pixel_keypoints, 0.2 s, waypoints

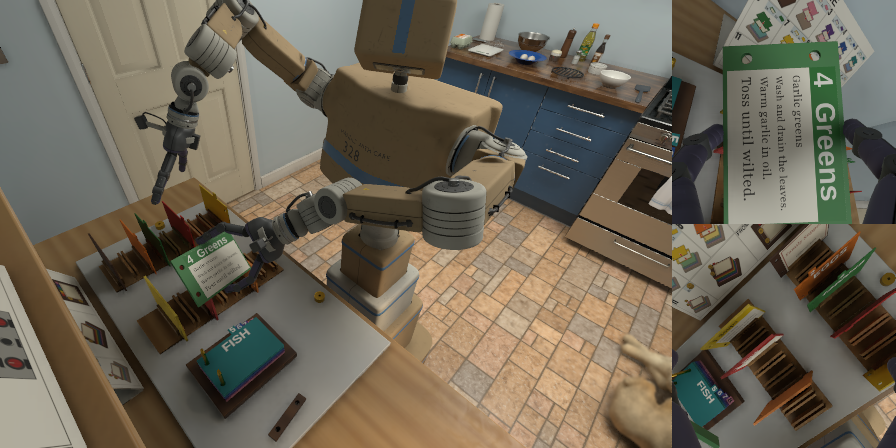R -376 -88 810, -37 83 43, -8 -48 87, 126, tips 0 -92 135, 0 91 135. L -244 81 734, -89 44 14, -46 -88 -14, 98, tips 0 57 147, 0 -57 147. Base. Camera 786, 4 -74 -67

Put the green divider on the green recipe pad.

R337375535320467532329428520i500500501 L433546457374563486404626461t500494501i500508501 B500500500
